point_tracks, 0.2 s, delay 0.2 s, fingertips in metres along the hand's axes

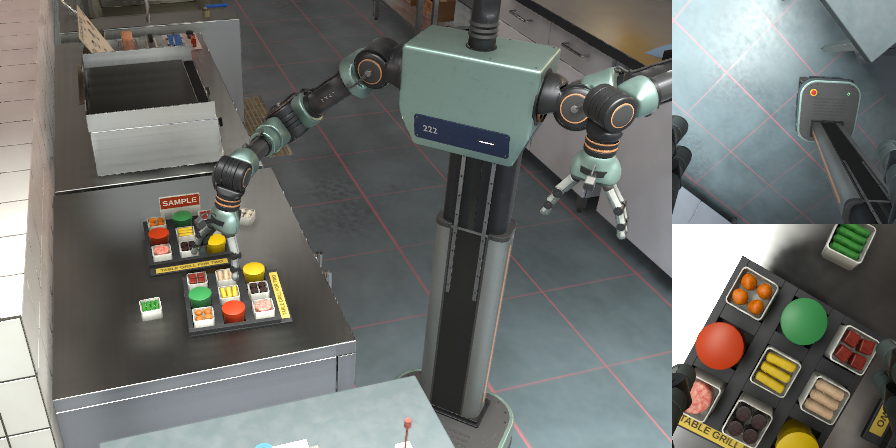R -291 90 1837, -23 89 40, -72 -43 54, 126, tips 0 -72 146, 12 72 147, -12 71 147. L 482 -10 1465, -2 84 55, -88 -27 39, 126, tips 0 75 145, 12 -74 147, -12 -74 147. Base. Camera 1226, 2 -84 -55
0: (223.9, 216.2, 1.789)
1: (235.0, 274.0, 1.798)
2: (197.1, 246.6, 1.877)
3 thumb: (0.000, -0.072, 0.146)
4 index: (0.012, 0.072, 0.147)
5 middle: (-0.012, 0.071, 0.147)
10: (595.6, 163.6, 1.400)
11: (545.8, 207.9, 1.494)
12: (621.5, 228.2, 1.437)
13 thumb: (0.000, 0.075, 0.145)
14 index: (0.012, -0.074, 0.147)
15 middle: (-0.012, -0.074, 0.147)
base: (0.000, 0.000, 0.000)

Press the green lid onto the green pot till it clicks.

0: (258.0, 197.9, 1.781)
1: (254.3, 257.1, 1.764)
2: (224.9, 227.5, 1.862)
10: (595.1, 164.3, 1.399)
11: (545.3, 208.6, 1.493)
12: (621.0, 228.9, 1.436)
